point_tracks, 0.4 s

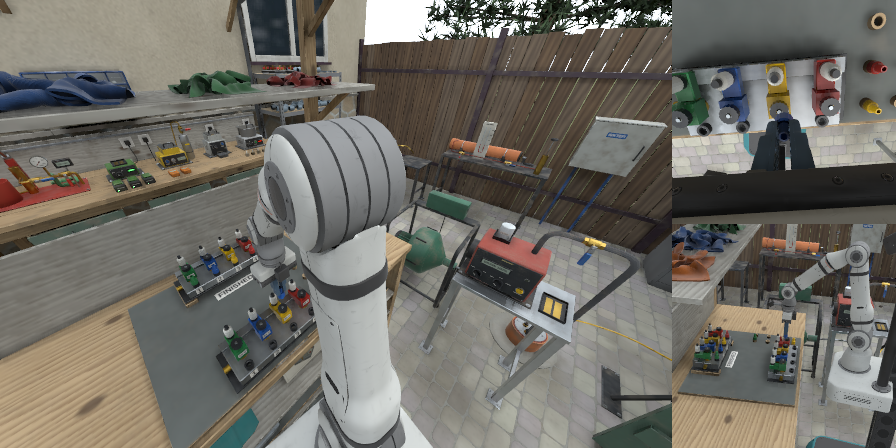R -164 189 657, 0 81 59, 69 -43 58, 10. Base. Camera 728, 0 -81 -58
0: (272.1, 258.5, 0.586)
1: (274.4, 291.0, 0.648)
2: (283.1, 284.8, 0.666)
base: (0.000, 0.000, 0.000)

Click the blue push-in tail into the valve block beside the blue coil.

0: (259.9, 297.5, 0.545)
1: (265.2, 327.3, 0.609)
2: (271.5, 322.2, 0.621)
